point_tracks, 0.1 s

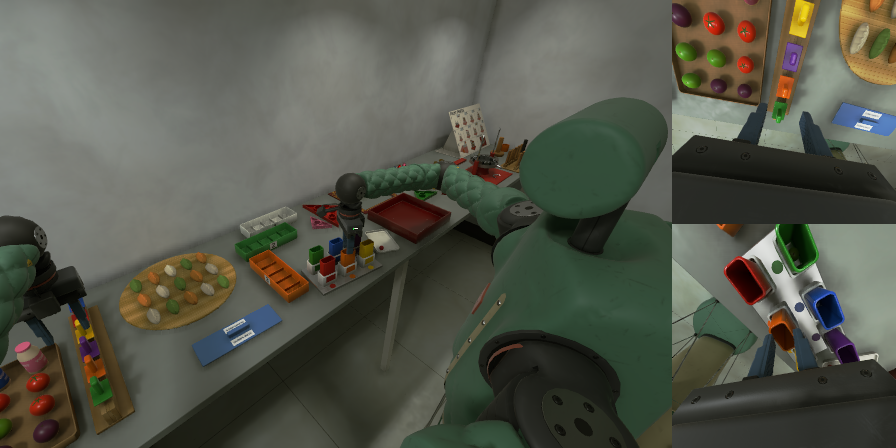R 39 74 1010, -2 84 54, -29 -52 81, 26. L -525 206 614, -2 84 53, 74 -35 57, 46. Base. Camera 1515, 2 -84 -54
0: (348.5, 213.9, 0.945)
1: (349.4, 250.3, 0.991)
2: (344.8, 242.0, 1.028)
10: (35.3, 283.1, 0.549)
11: (85.9, 320.0, 0.633)
12: (43.9, 338.3, 0.595)
base: (0.000, 0.000, 0.000)

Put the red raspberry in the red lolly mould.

10: (35.4, 283.1, 0.550)
11: (85.8, 320.0, 0.633)
12: (43.8, 338.3, 0.595)
